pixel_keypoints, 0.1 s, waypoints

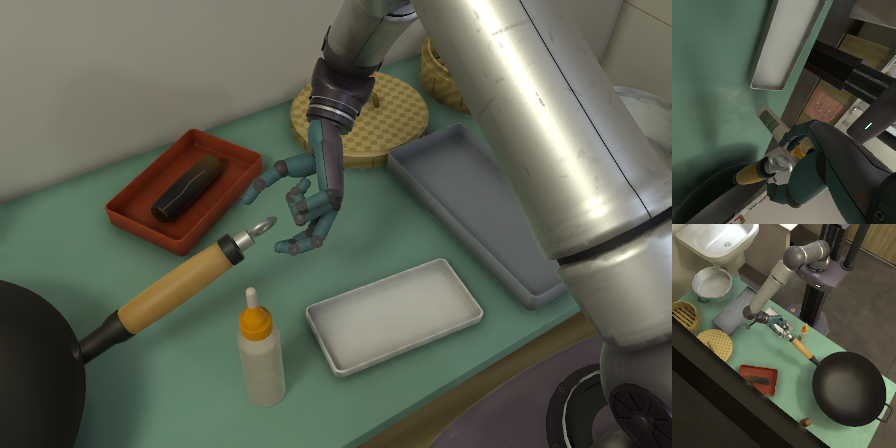R -84 -5 779, -82 57 -7, 57 82 -1, 56, tips 14 12 124, 23 83 126, 6 84 125, -10 41 63, -22 40 57. Base. Camera 1620, 1 -67 -74

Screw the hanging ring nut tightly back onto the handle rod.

R510410499417460461446520535t500499500i500500500m500499500r500500503l500500501 B500500500
